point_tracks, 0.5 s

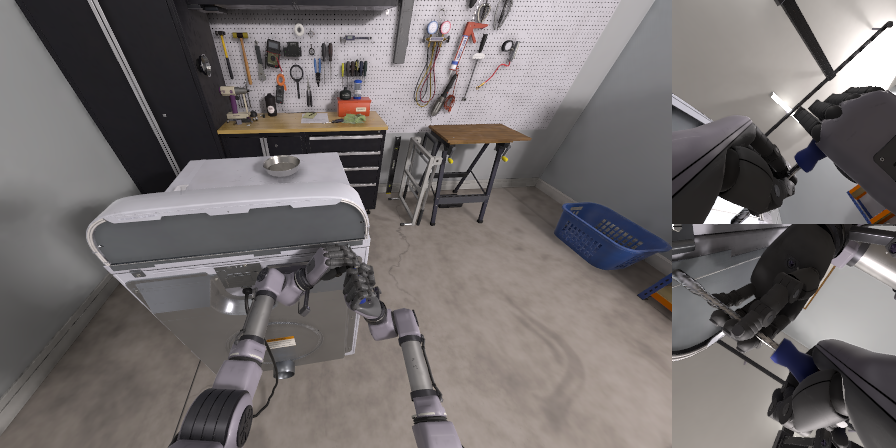R 73 102 521, 23 -82 -53, -97 -14 -20, 0, tips 26 54 113, 21 43 91, 5 38 67, -11 36 60, -25 27 74. L 51 108 617, 98 -10 16, -3 77 64, 0, tips 15 -45 123, 21 -51 125, 5 -48 124, -11 -52 121, -29 -53 108. Base. Head 0 40. Camera 1385, 0 -77 -64
0: (352.3, 299.8, 0.584)
1: (370.3, 267.2, 0.523)
2: (362.2, 266.4, 0.519)
3: (0.026, 0.054, 0.113)
4: (0.021, 0.043, 0.091)
5: (0.005, 0.038, 0.067)
6: (-0.011, 0.036, 0.060)
7: (-0.025, 0.027, 0.074)
10: (310.0, 267.6, 0.598)
11: (353.4, 264.5, 0.623)
12: (354.0, 259.7, 0.610)
13: (0.015, -0.045, 0.123)
14: (0.021, -0.051, 0.125)
15: (0.005, -0.048, 0.124)
16: (-0.011, -0.052, 0.121)
17: (-0.029, -0.053, 0.108)
base: (0.000, 0.000, 0.000)
head: (0.001, 0.698)

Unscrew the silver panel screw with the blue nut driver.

0: (362.4, 297.2, 0.589)
1: (352.1, 267.5, 0.519)
2: (344.1, 270.6, 0.521)
3: (0.029, 0.081, 0.094)
4: (0.021, 0.032, 0.087)
5: (0.005, 0.042, 0.061)
6: (-0.011, 0.040, 0.058)
7: (-0.024, 0.026, 0.073)
10: (307.3, 266.5, 0.599)
11: (350.6, 263.3, 0.625)
12: (351.2, 258.5, 0.612)
13: (0.022, -0.081, 0.101)
14: (0.019, -0.023, 0.110)
15: (0.005, -0.039, 0.119)
16: (-0.011, -0.047, 0.119)
17: (-0.030, -0.052, 0.108)
